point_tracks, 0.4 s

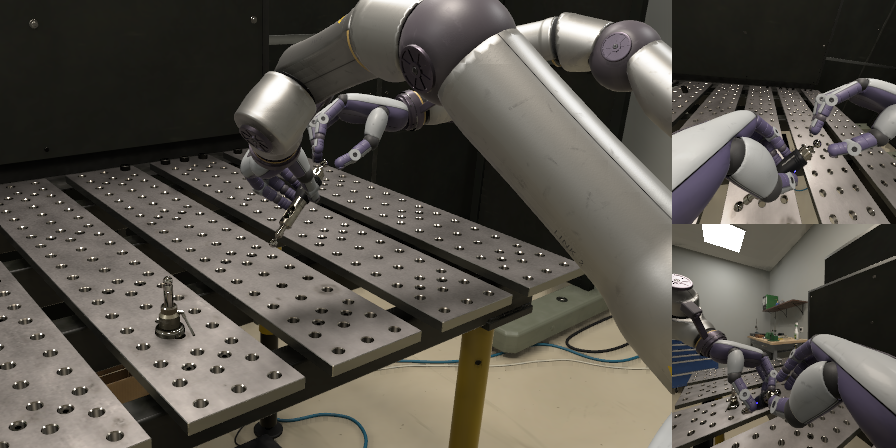R -6 -105 1079, -49 80 -35, -85 -53 -2, 22, tips 20 34 136, 25 74 137, 5 71 138, -13 69 134. L -48 -48 1047, 45 55 71, 71 26 -65, 18, tips 17 -35 137, 24 -70 138, 6 -68 137, -13 -64 133. Camera 476, 4 -94 -35
0: (368.1, 96.6, 1.121)
1: (342.4, 161.6, 1.079)
2: (319.2, 147.0, 1.078)
3: (0.020, 0.034, 0.136)
4: (0.025, 0.074, 0.137)
5: (0.005, 0.071, 0.138)
6: (-0.013, 0.069, 0.134)
10: (260.2, 139.0, 0.962)
11: (311.5, 193.2, 1.034)
12: (294.2, 187.4, 1.059)
13: (0.017, -0.035, 0.137)
14: (0.024, -0.070, 0.138)
15: (0.006, -0.068, 0.137)
16: (-0.013, -0.064, 0.133)

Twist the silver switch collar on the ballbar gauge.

0: (388.4, 64.3, 1.148)
1: (371.2, 130.9, 1.106)
2: (334.5, 107.8, 1.105)
3: (0.017, 0.020, 0.137)
4: (0.025, 0.085, 0.138)
5: (0.005, 0.083, 0.138)
6: (-0.015, 0.085, 0.133)
10: (223.4, 124.9, 0.930)
11: (262.9, 191.4, 1.004)
12: (251.9, 187.8, 1.018)
13: (0.017, -0.063, 0.126)
14: (0.023, -0.055, 0.133)
15: (0.005, -0.060, 0.133)
16: (-0.013, -0.060, 0.132)
